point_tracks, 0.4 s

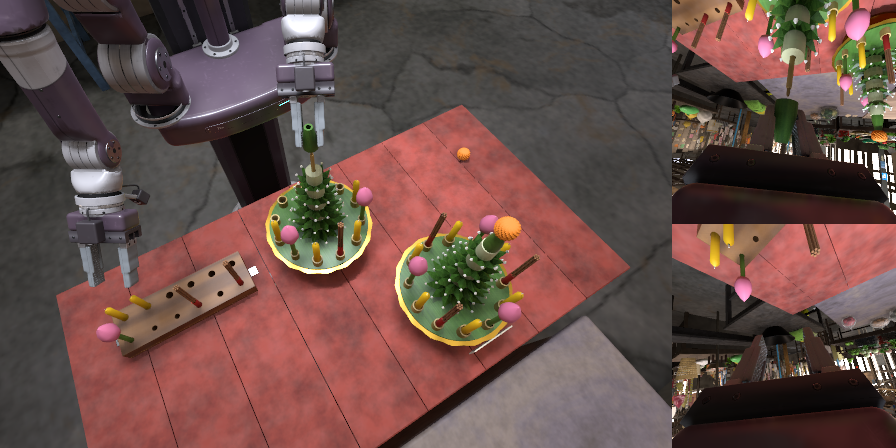R -396 97 621, -1 97 26, 100 2 -2, 52. L -47 -149 618, 4 96 26, 100 -4 0, 27. Base. Camera 1662, 0 -47 -89
0: (102.2, 211.6, 0.590)
1: (93.0, 276.7, 0.621)
2: (132.7, 277.6, 0.620)
10: (304.6, 66.0, 0.587)
11: (322.0, 138.5, 0.618)
12: (295.7, 139.6, 0.618)
base: (0.000, 0.000, 0.000)

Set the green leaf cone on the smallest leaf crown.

0: (102.2, 211.9, 0.590)
1: (93.0, 277.0, 0.621)
2: (132.7, 277.9, 0.620)
10: (306.3, 76.0, 0.603)
11: (320.6, 146.3, 0.634)
12: (300.1, 147.2, 0.634)
